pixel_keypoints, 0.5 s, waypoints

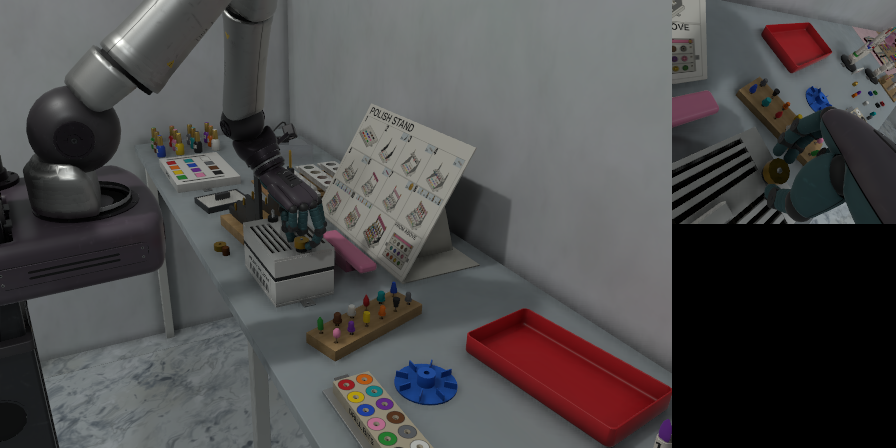R -63 27 1117, -1 91 40, 84 22 -50, 30, tips 15 24 124, 24 69 125, 7 69 125, -10 40 66, -21 39 59. Base. Camera 599, 1 -92 -40

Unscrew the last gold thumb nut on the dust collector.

R464428500459517495471523505t501512498i500491499m500491498r500500499l500500499 B500500500
